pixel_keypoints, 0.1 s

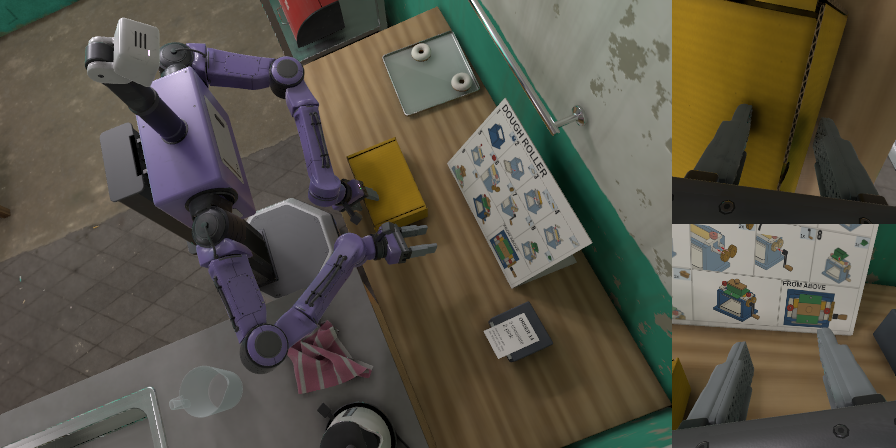R 239 40 1281, 96 -13 25, 27 72 -64, 54. L 89 -68 1429, 58 11 81, -75 46 47, 52. Base. Camera 1410, -18 -30 -94

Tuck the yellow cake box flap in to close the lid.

R547531500 L506455501521472499538456502 B500500500
